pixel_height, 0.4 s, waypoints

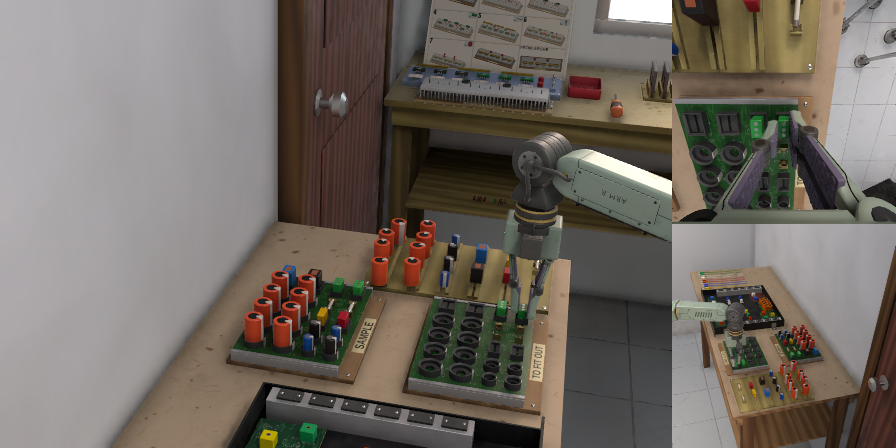R 319 762 1315, 0 100 0, 97 0 -24, 13. Base. Camera 809, 1 43 90, 100 -3 0

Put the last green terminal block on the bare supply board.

R523302046501500500515 B500500500
